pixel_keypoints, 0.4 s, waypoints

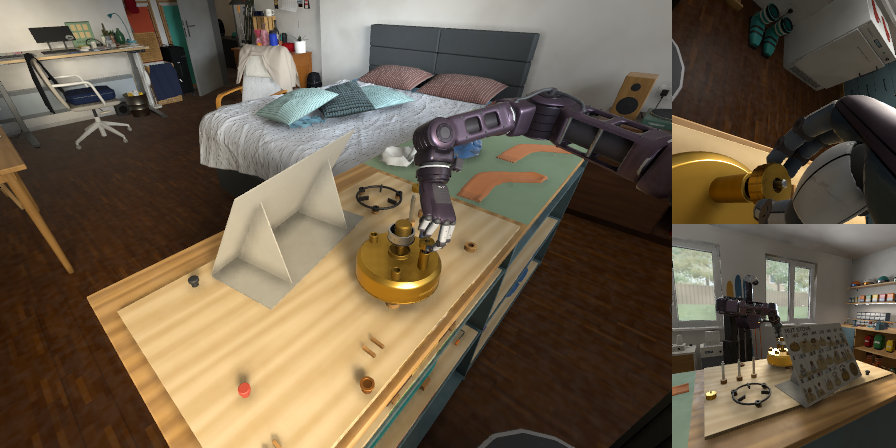R 185 33 659, -24 80 55, 28 60 -75, 23, tips 12 21 104, 20 57 106, 5 57 105, -9 36 47, -18 35 43. Base. Camera 573, -1 -82 -58

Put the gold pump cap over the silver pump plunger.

R614459518585527508593540525t501503499i499498500m500498500r500500500l501499501
